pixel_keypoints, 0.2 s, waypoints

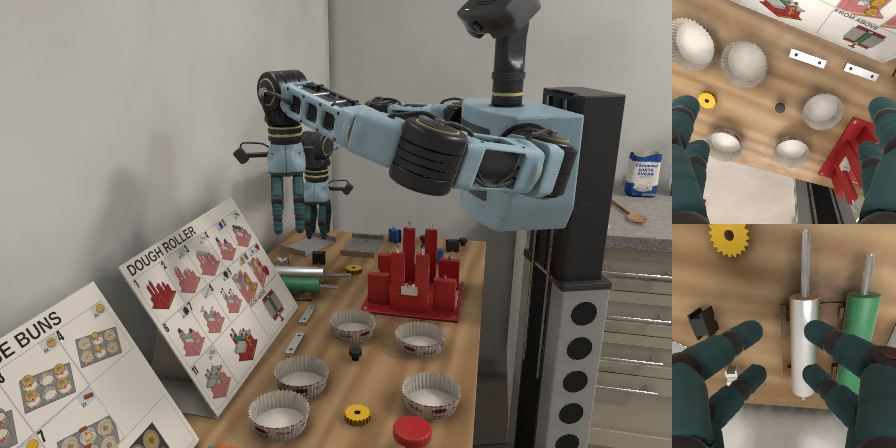R -46 17 1450, 2 95 32, -15 31 -94, 27, tips 19 -22 131, 19 22 131, -19 22 131, -19 -22 131. L -85 -17 1029, 2 95 32, -7 -32 95, 112, tips 19 66 131, 19 -66 131, -19 -66 131, -19 66 131. Base. Camera 612, -2 -95 -32

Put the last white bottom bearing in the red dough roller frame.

R458450547461510543458518549t500500500i500500500m500500500r500500500 L449387500 B500500500
